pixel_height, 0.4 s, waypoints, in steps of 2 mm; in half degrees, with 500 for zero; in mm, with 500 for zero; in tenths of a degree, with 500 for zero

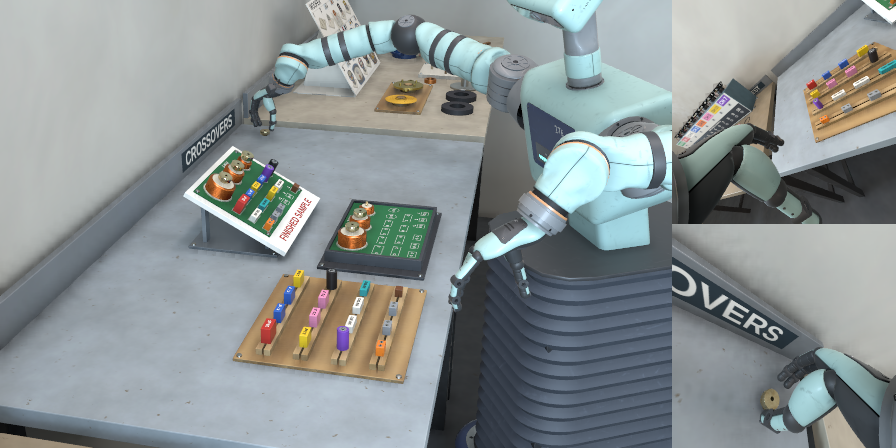R -177 659 2070, 0 100 0, -74 0 68, 40, tips 12 13 104, 18 65 105, 4 65 106. L 208 544 977, 0 100 0, 97 0 25, 81, tips 13 10 103, 18 -89 104, 3 -90 105. Base. Camera 1538, 0 41 91, 100 -1 0

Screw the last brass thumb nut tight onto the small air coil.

R264127435500500500489t500505500i500495500m500494500 L489295497 B500500500
